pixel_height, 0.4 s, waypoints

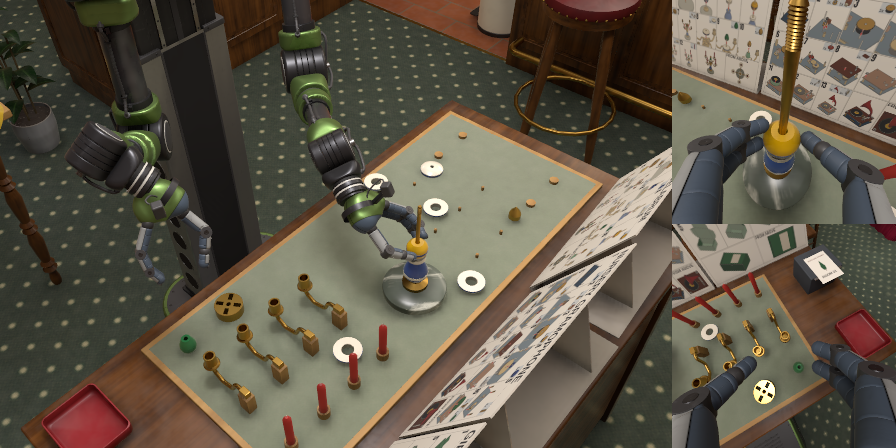R -300 872 749, 22 82 -53, -92 0 -38, 60, tips 0 -39 145, 12 38 147, -12 38 147. L 108 960 865, 78 54 -30, -36 0 -93, 36, tips 0 27 146, 12 -24 146, -12 -29 147. Base. Camera 1112, -3 72 69, 100 4 0

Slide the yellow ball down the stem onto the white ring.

R180266238500500500500t500500500i500500500m500500500 L413245149500500500504t500502500i500498500m500499500 B500500500
